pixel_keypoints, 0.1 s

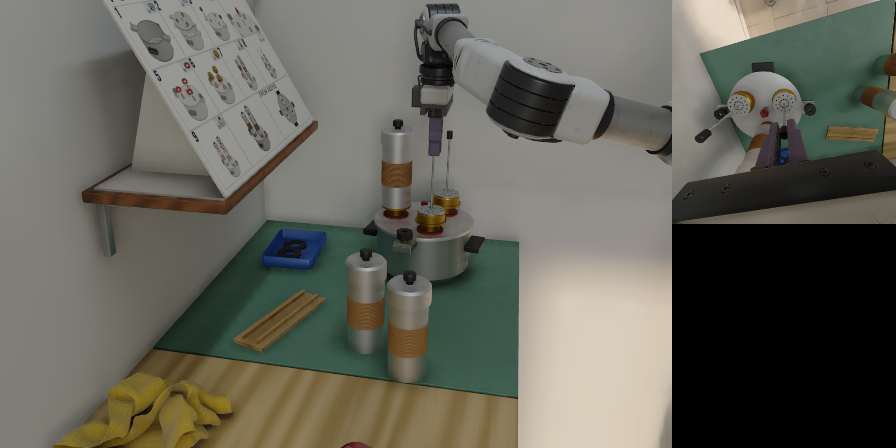R 184 -141 1281, 1 92 38, -25 37 -89, 11. Base. Camera 633, -1 -92 -38

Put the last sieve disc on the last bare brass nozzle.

R600289500599379509595392491 B500500500
